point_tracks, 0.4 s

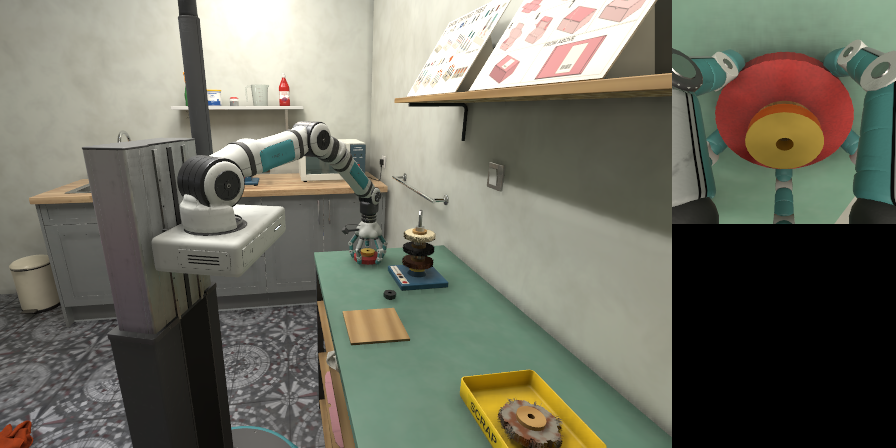R 130 130 1483, 0 95 30, 61 -24 75, 102, tips 0 -60 146, 58 -18 147, 35 48 146, -34 47 146, -55 -18 146. Base. Camera 1413, 0 -95 -30
0: (367.8, 226.9, 1.447)
1: (358.6, 259.9, 1.437)
2: (375.0, 250.6, 1.529)
3: (0.000, -0.060, 0.146)
4: (0.058, -0.018, 0.147)
5: (0.035, 0.048, 0.146)
6: (-0.034, 0.047, 0.146)
7: (-0.055, -0.018, 0.146)
base: (0.000, 0.000, 0.000)

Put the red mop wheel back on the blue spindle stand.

0: (370.4, 214.9, 1.424)
1: (362.1, 247.8, 1.420)
2: (377.0, 240.2, 1.500)
3: (0.000, -0.037, 0.143)
4: (0.023, -0.008, 0.139)
5: (0.014, 0.019, 0.138)
6: (-0.013, 0.019, 0.138)
7: (-0.022, -0.007, 0.138)
